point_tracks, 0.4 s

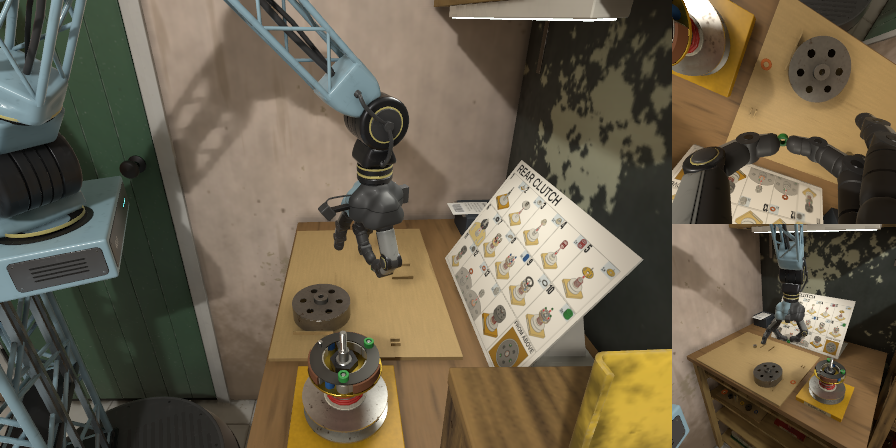R 71 77 762, 4 87 49, -37 -44 81, 7, tips 0 -17 158, 30 100 173, 0 13 160, -30 107 170. Camera 570, -4 -89 -46
0: (373.3, 207.4, 0.703)
1: (375.9, 267.6, 0.751)
2: (369.5, 260.1, 0.773)
3: (0.000, -0.017, 0.158)
4: (0.030, 0.100, 0.173)
5: (0.000, 0.013, 0.160)
6: (-0.030, 0.107, 0.170)

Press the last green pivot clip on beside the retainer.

0: (348.0, 214.0, 0.610)
1: (350.0, 281.6, 0.660)
2: (349.9, 274.3, 0.677)
3: (0.000, -0.014, 0.157)
4: (0.030, 0.101, 0.173)
5: (0.000, 0.008, 0.158)
6: (-0.030, 0.107, 0.171)
